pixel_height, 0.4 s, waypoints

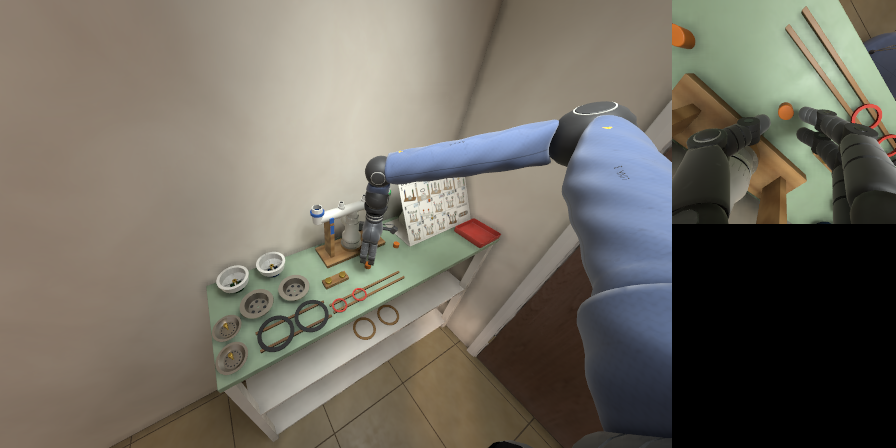R 130 646 622, -1 100 0, -29 0 -96, 36, tips 0 -30 177, 15 28 178, -15 29 178. Base. Head -8 38. Camera 716, 0 62 78, 100 0 0

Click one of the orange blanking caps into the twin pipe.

R367261025501501500501t500500500 B500500500 E501500
